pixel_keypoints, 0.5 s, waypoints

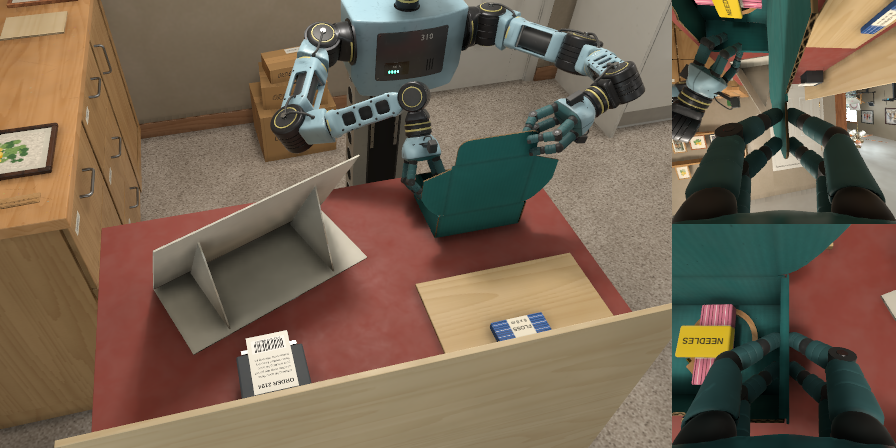R 207 -71 1332, 15 97 20, -97 18 -17, 3, tips 19 -9 130, 19 10 130, -19 10 130, -19 -9 130. L 396 -167 1170, -84 54 -1, 40 61 -68, 1, tips 19 8 132, 19 -9 131, -19 -9 131, -19 9 131. Base. Camera 975, 0 -69 -72

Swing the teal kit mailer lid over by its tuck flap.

R582376500592452499584453500t500526484i500460468m500460468r500538470 L732324529689369517685368517t500471479i500541466m500541467r500459466 B500500500
